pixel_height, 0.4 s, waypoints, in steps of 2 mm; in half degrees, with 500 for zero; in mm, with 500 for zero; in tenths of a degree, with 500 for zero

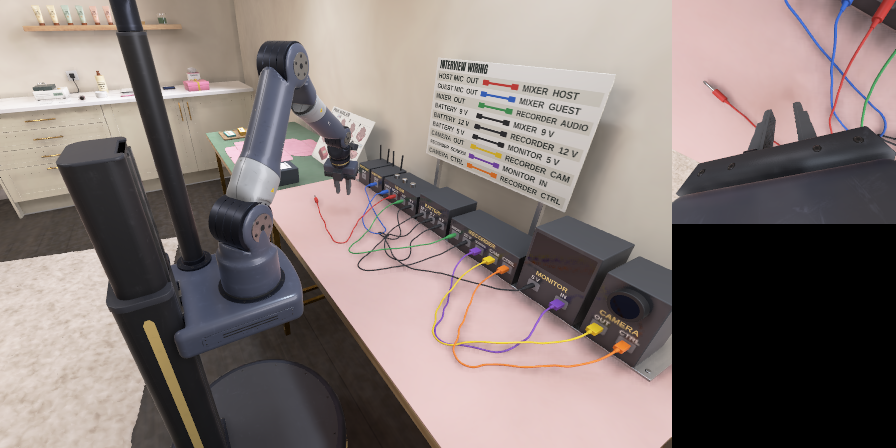R 21 514 1118, 8 96 26, 95 1 -33, 29. Base. Camera 1429, -1 51 86, 100 1 0

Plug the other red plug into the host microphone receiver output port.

R323188445514448498500 B500500500
